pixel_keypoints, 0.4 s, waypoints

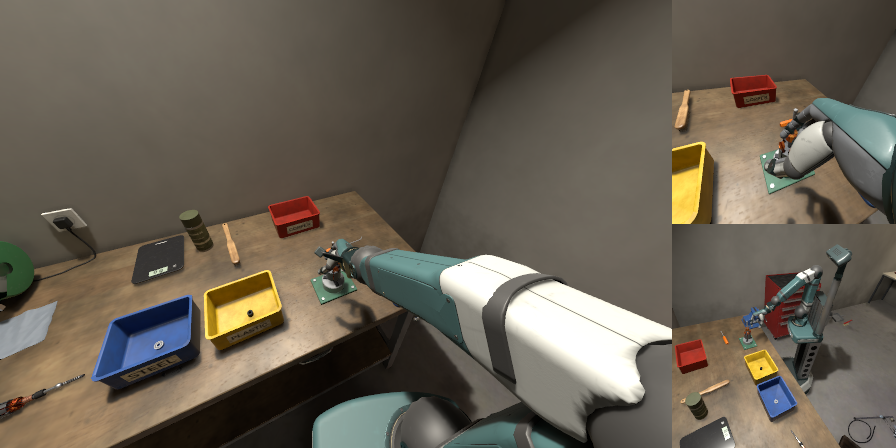R -31 114 645, -57 53 63, 28 -59 76, 26, tips 15 19 124, 15 75 126, 6 44 74. Base. Camera 1597, 0 -77 -64

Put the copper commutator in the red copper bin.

R530520557502553565509535565t500500500i500500500m500500499
